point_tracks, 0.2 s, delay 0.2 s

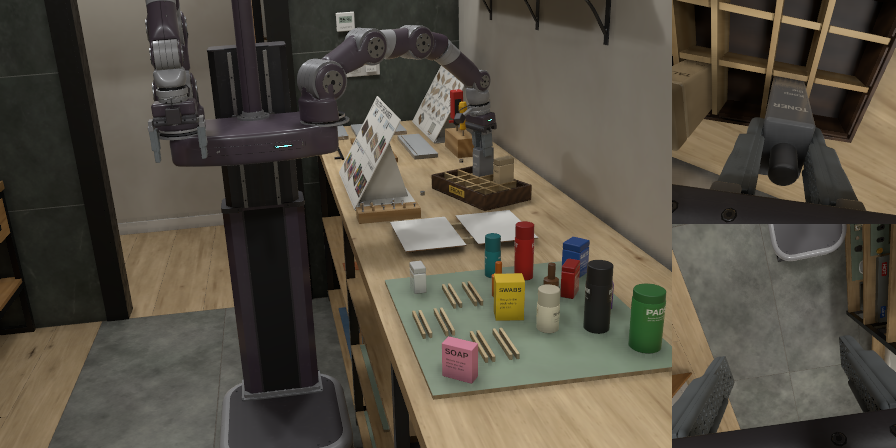R -355 -160 1642, 7 94 34, 99 -10 8, 94. L 460 -229 2240, 16 91 39, -44 -28 85, 36. Base. Camera 705, -7 -94 -34
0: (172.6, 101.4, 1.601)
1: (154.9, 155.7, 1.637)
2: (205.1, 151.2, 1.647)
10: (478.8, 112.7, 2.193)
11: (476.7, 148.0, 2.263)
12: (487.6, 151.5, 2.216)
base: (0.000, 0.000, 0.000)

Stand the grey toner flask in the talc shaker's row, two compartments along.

0: (172.5, 101.4, 1.601)
1: (154.8, 155.8, 1.637)
2: (205.0, 151.2, 1.647)
10: (478.6, 118.6, 2.200)
11: (477.2, 153.8, 2.268)
12: (486.9, 157.0, 2.225)
